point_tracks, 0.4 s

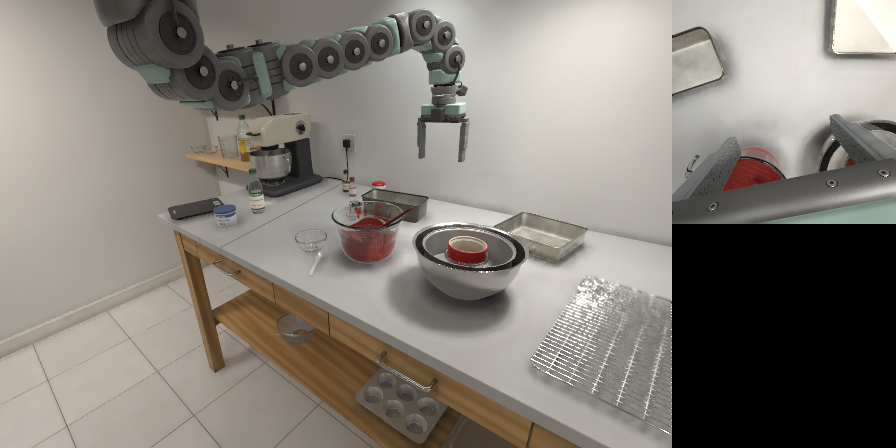R 306 -199 998, 8 92 39, 77 20 -61, 110. Base. Camera 1391, -5 -92 -40
0: (442.0, 111.6, 0.951)
1: (419.6, 153.0, 1.038)
2: (462.1, 156.4, 0.958)
base: (0.000, 0.000, 0.000)

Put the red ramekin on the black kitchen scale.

0: (459.7, 120.0, 0.918)
1: (444.6, 163.5, 1.010)
2: (489.4, 161.4, 0.917)
